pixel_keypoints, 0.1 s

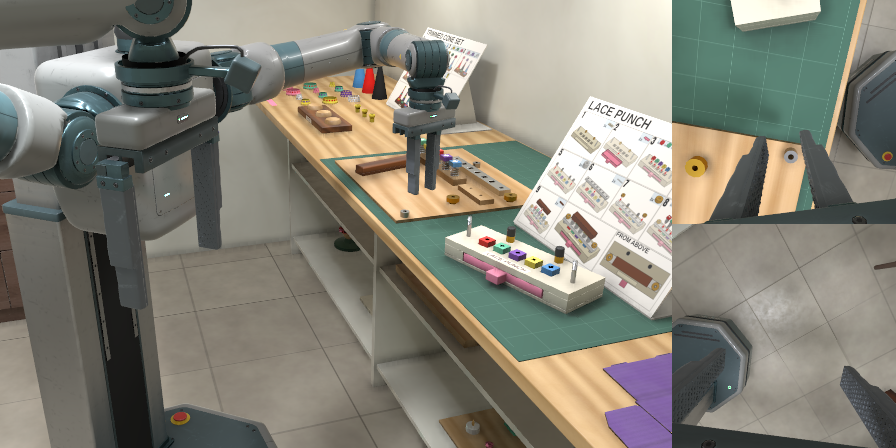R -163 39 705, 0 92 39, -35 37 -86, 128. L 178 -80 1450, 1 92 39, -81 23 -54, 36. Base. Camera 1382, 0 -92 -39

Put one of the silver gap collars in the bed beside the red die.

R328386500376515500295607500 L572369527560455527579446527 B500500500
